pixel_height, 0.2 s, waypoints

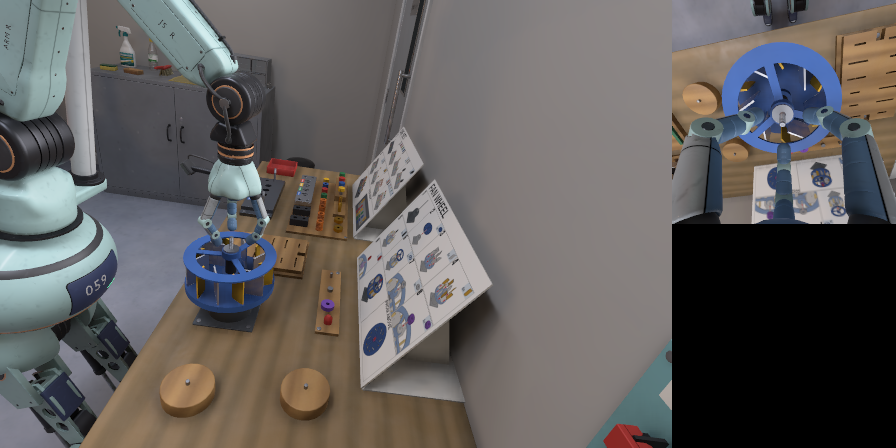R -142 379 616, -1 100 1, 67 0 74, 51, tips 0 -34 147, 29 16 147, -28 16 147. Base. Camera 569, 7 47 88, 99 -14 0

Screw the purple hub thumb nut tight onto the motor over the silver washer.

R246225209500509500503t500499500i502501500m498502500 B500500500
